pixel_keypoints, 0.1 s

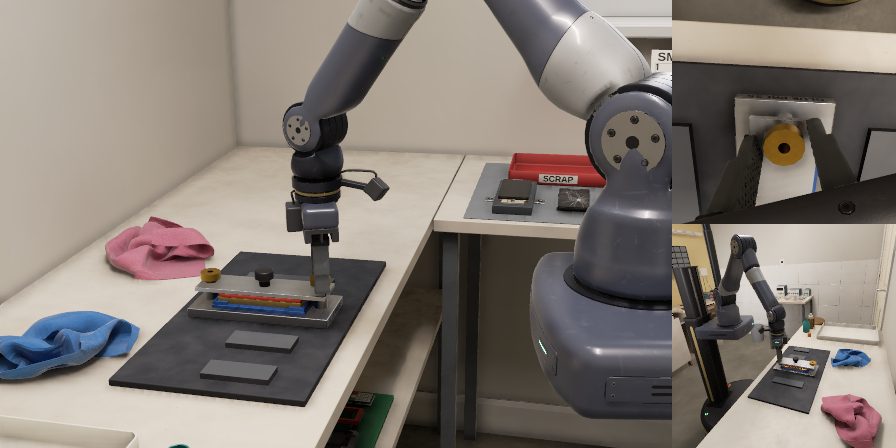R -22 78 1315, 3 95 32, 9 31 -95, 38. Base. Camera 557, -2 -95 -32

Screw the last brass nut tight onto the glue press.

R480459500472571496495588504 B500500500
